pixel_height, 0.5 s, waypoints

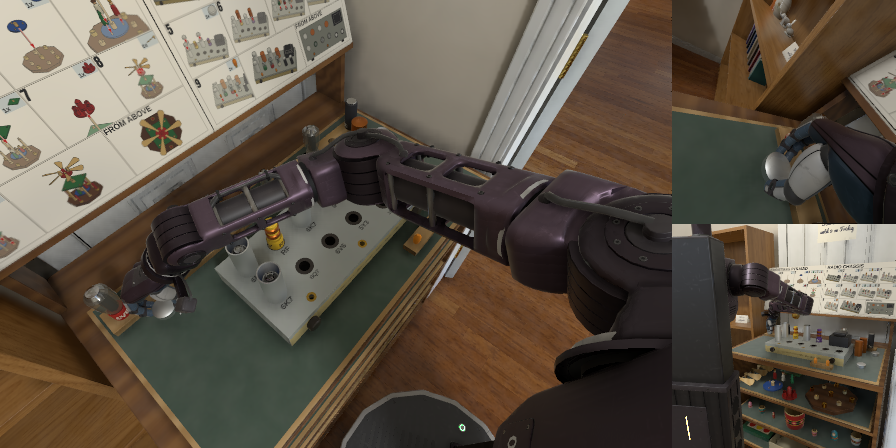R -294 550 209, 0 100 0, -99 0 -17, 30, tips 13 17 104, 20 59 105, 5 58 105, -8 34 48, -18 35 43. Base. Camera 614, -1 83 56, 100 1 0

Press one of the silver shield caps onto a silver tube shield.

R189254151500500500485t503531488i498483495m500484494r500501499l500500500 B500500500
